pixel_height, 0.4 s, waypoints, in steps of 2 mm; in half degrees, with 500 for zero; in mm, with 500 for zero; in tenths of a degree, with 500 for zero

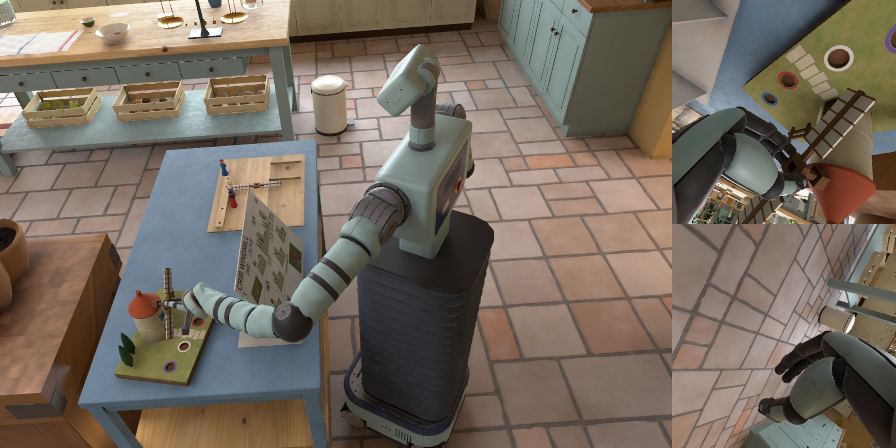R 330 1477 1689, 73 61 30, -60 36 72, 30, tips 13 18 105, 17 61 105, 4 60 106. L -532 1126 898, -94 24 24, -34 -73 -59, 19, tips 12 -20 105, 18 -52 105, 3 -51 106. Base. Camera 2134, -4 68 73, 100 6 0

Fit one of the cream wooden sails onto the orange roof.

R432200329500500500500t500500500i500499500 L169303504500500500486t500487497i500506498m500506498 B500500500
